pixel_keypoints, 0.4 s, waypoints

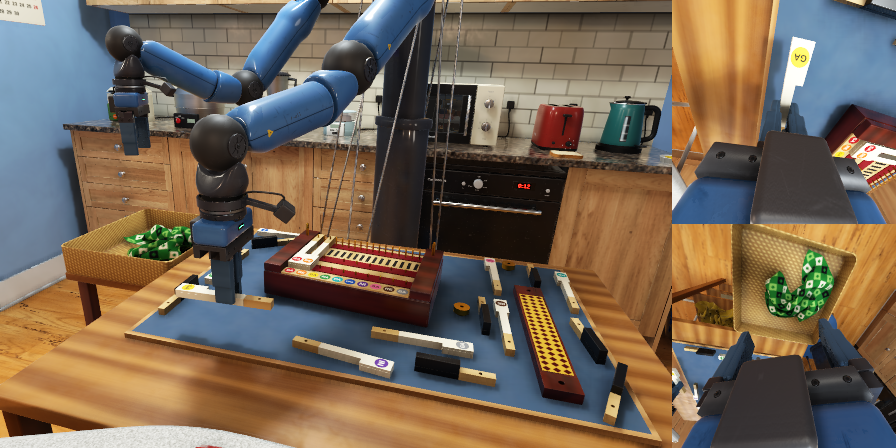R -470 -184 998, -3 94 34, -15 -34 93, 94. L -162 102 635, -3 94 33, 21 -32 92, 13. Base. Camera 401, 3 -94 -33

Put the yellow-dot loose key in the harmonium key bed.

R296304500 L425452579427554569428564580 B500500500
